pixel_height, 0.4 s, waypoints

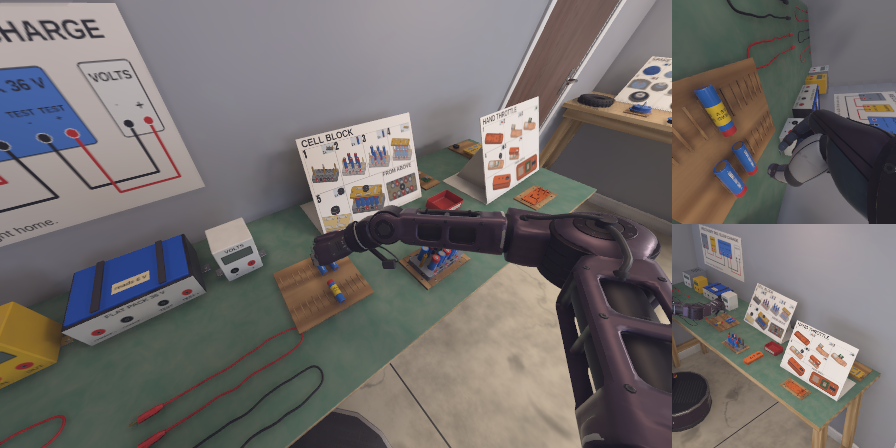R -33 443 339, -31 79 53, -87 0 -50, 11, tips 13 23 104, 13 57 106, 6 37 62, -8 34 55, -18 33 50. Base. Camera 527, 0 70 72, 100 0 0

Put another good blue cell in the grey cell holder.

R322270021500499500500t499500500i500499500m500500500r500500500l500500500 B500500500
